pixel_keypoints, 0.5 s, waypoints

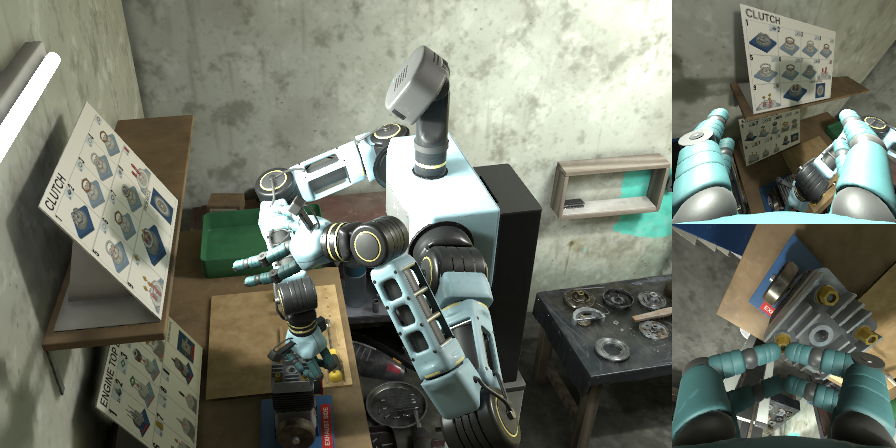R -53 315 1520, 10 79 60, -68 -39 62, 2, tips 19 -10 108, 19 9 108, -19 7 108, -19 -7 108. L -115 33 1165, -81 3 58, 40 -69 60, 112, tips 19 66 131, 19 -66 131, -19 -66 131, -19 66 131. Base. Camera 1305, -3 -83 -55

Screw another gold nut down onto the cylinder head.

R462659502471713511457721494t500495501i500506500m500507500r500493500 L488526500447487500410572500 B500500500
